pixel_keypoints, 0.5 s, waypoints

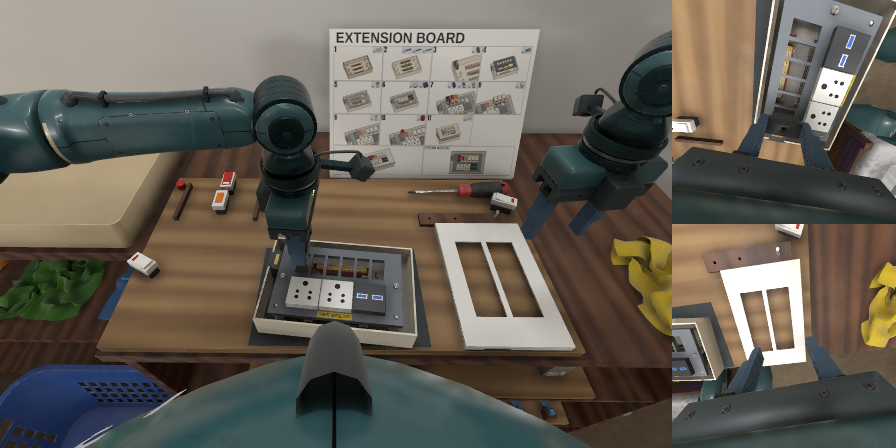R 299 4 448, 1 66 75, 100 -7 6, 60. L -51 28 489, 1 67 75, -10 74 -66, 44. Base. Head 0 49. Camera 501, 0 -66 -75

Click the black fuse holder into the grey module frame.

R770395500688506500744499500 L456449521462558526467515511 B500500500 E500500
